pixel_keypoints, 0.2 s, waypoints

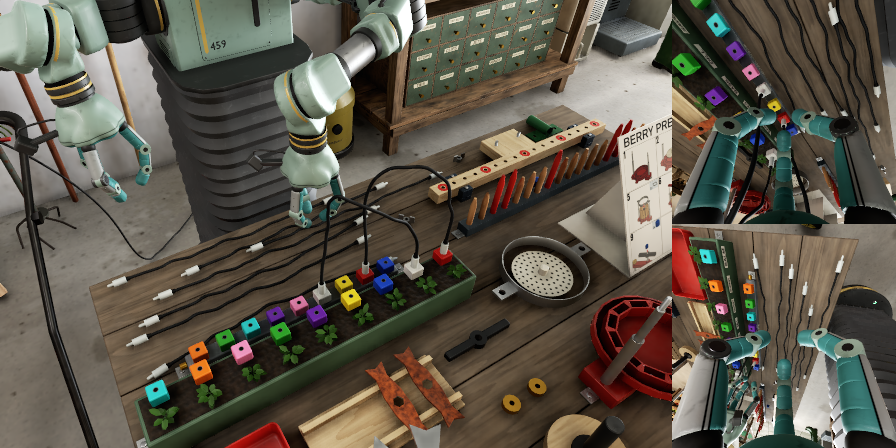R -342 -63 788, 20 78 59, -9 -59 80, 37, tips 0 -26 146, 23 13 147, -23 14 146. L -42 -19 875, 1 72 70, -50 -60 62, 22, tips 0 19 147, 17 -10 147, -17 -10 147. Base. Camera 802, 0 -72 -70

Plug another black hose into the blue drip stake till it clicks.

R252337500285451502293427497t500500500i500500500m500500500 L474402500472474498481492502t500500500i500500500m500501500 B500430498
